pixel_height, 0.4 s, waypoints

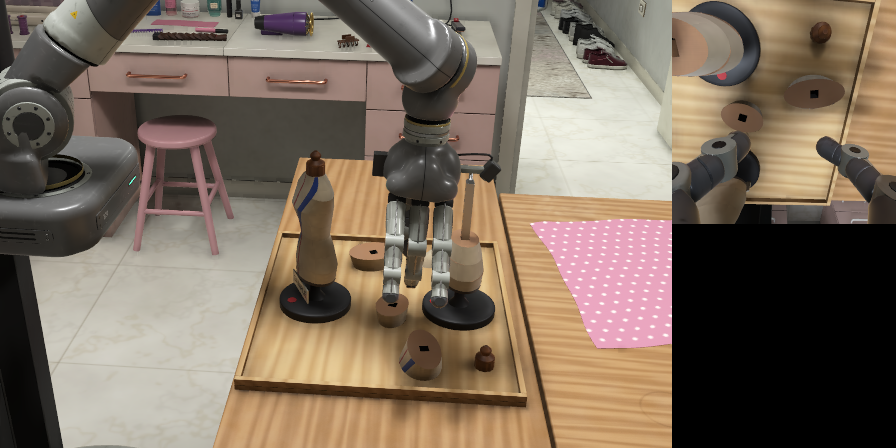R 112 574 1007, -5 100 -3, -6 -4 -100, 62, tips 0 -44 175, 30 125 157, 0 41 178, -30 124 157. Camera 722, 1 46 89, 100 -1 0

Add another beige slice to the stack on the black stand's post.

R397261120500440492501t500500500i500499501m500500500r500500500
